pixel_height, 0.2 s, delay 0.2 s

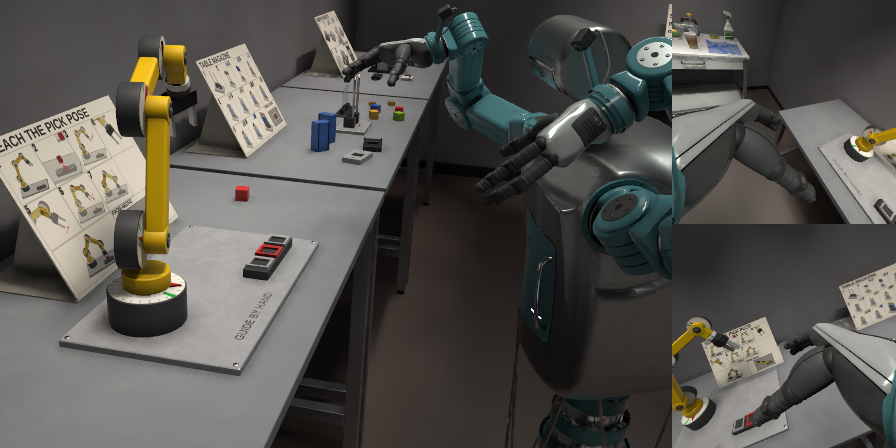R 79 250 1442, -60 50 -63, -72 1 69, 96, tips 15 -12 123, 21 106 124, 4 106 125. L 219 261 878, -67 61 42, 39 -19 90, 96, tips 15 12 123, 21 -106 124, 4 -106 125. Base. Camera 595, 2 37 93, 100 -5 0

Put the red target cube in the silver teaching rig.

R368076344500500500500 L496167334500500500500 B494509507
